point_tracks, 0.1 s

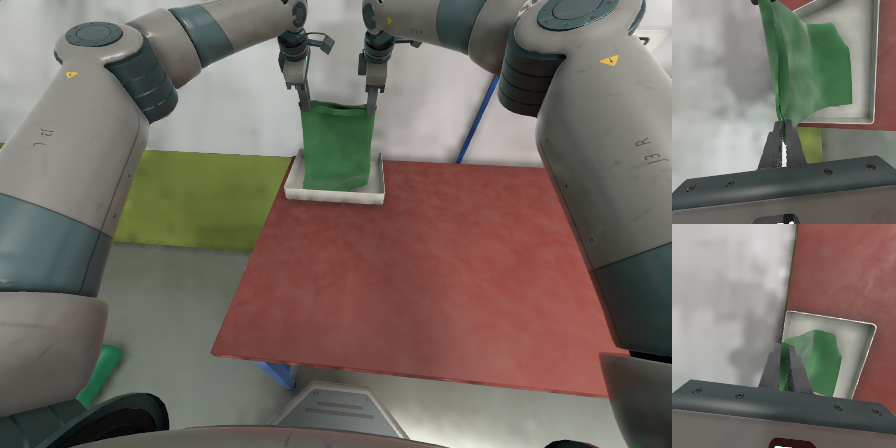R 107 -359 693, 5 27 96, -9 96 -27, 12. L -92 -374 707, 4 27 96, -9 96 -27, 7. Base. Head 5 47. Camera 520, 0 -68 -73
0: (374.5, 71.3, 0.578)
1: (369.9, 102.8, 0.698)
2: (369.5, 111.3, 0.689)
10: (298.3, 69.1, 0.592)
11: (305.3, 108.1, 0.703)
12: (306.4, 101.1, 0.711)
base: (0.000, 0.000, 0.000)
head: (0.085, 0.819)

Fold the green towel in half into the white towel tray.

0: (376.7, 58.3, 0.543)
1: (371.3, 95.9, 0.661)
2: (370.9, 103.0, 0.653)
10: (295.1, 56.3, 0.557)
11: (303.0, 100.2, 0.668)
12: (304.1, 93.8, 0.675)
